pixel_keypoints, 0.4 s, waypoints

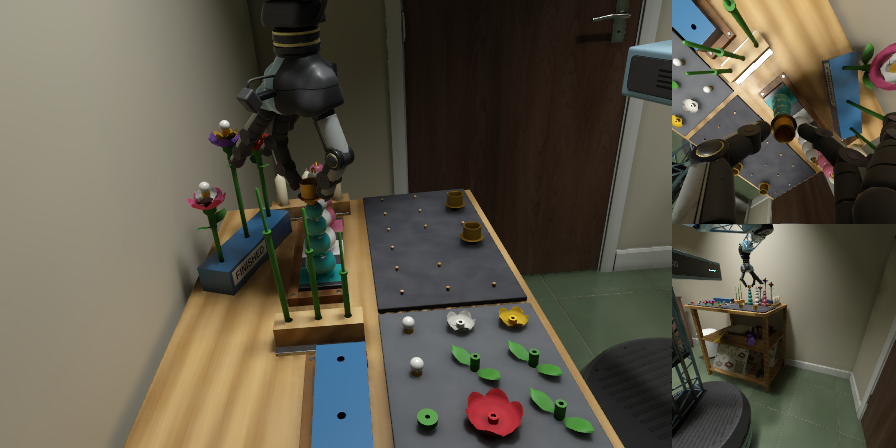R -39 -64 719, 5 87 49, -74 -29 60, 36, tips 0 -30 176, 30 124 157, 0 29 178, -30 124 158. Base. Camera 1252, -10 -88 -46

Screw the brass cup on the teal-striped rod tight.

R467306506490431521456432482t500500500i500500500m500500500r500501499 B500500500
